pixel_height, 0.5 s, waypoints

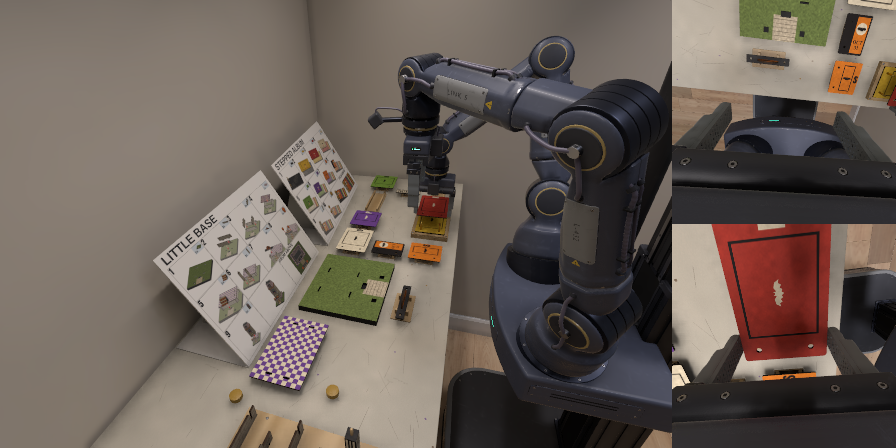R 260 585 975, 0 100 0, 95 0 -33, 90. L 147 356 691, 0 100 0, 30 0 95, 110. Camera 667, -4 53 85, 100 7 0

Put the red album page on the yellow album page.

R431212076500500500493 L416187311500500500500
